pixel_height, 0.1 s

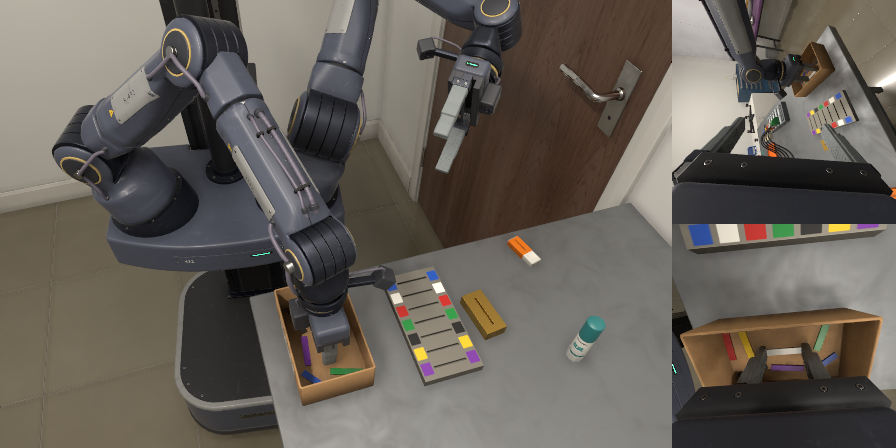R -24 734 403, -1 100 0, 28 0 -96, 49. L 153 508 590, -41 44 -80, 19 90 39, 110. Camera 751, -1 75 66, 100 1 0

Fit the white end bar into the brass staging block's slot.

R323337026500500498496 L442149241500501498460
